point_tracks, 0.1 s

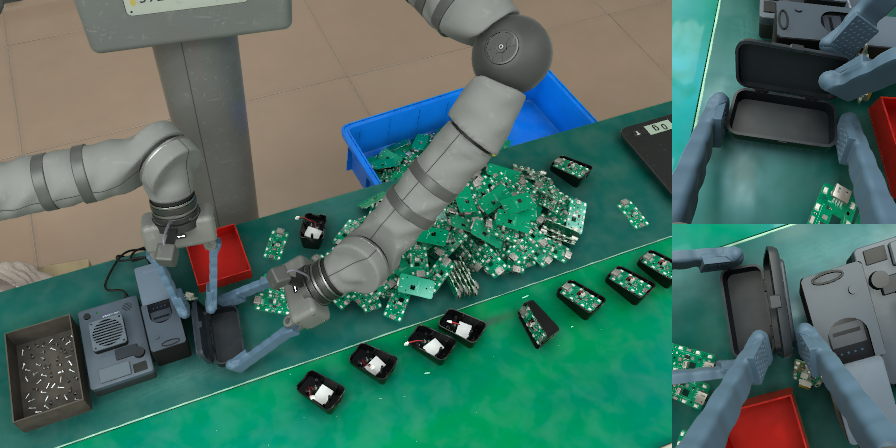R -214 122 985, 6 84 54, -97 17 -16, 24. L -160 167 1000, -81 47 34, -23 -80 56, 96. Camera 940, 3 -58 -82
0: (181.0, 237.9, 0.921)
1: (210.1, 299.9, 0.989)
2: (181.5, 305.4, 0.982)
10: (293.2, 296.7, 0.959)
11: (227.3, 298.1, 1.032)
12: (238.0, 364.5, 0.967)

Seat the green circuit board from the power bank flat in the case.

0: (181.2, 244.3, 0.907)
1: (209.7, 297.3, 0.991)
2: (181.3, 303.4, 0.983)
10: (293.2, 296.7, 0.959)
11: (227.4, 299.4, 1.030)
12: (237.7, 363.0, 0.969)
